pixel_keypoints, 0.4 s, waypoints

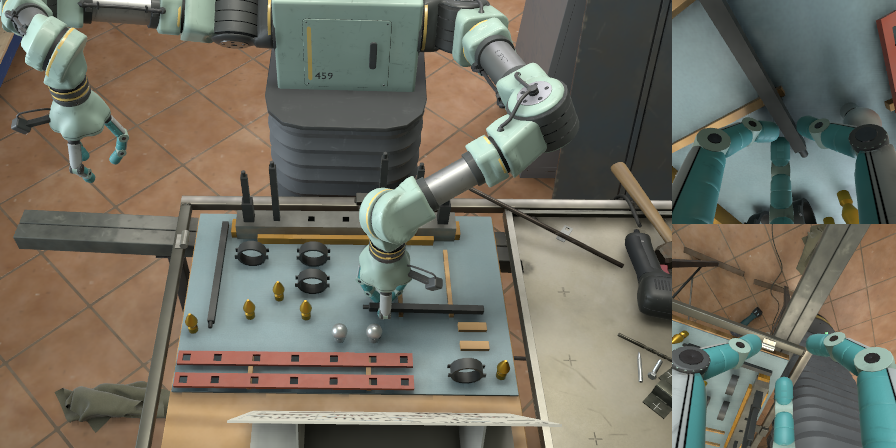R -412 -107 1307, 0 64 77, 14 -76 63, 46, tips 0 -31 147, 27 16 147, -26 15 147. L 82 138 1361, -1 64 77, 2 77 -64, 14, tips 0 22 145, 11 -7 143, -6 -7 144. Base. Camera 1186, 0 -64 -77

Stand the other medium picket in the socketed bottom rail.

R242327500253429499267385501t500499500i500500500m500501500 L549553500545629497544598503t500499501i506497503m489496501 B500500500
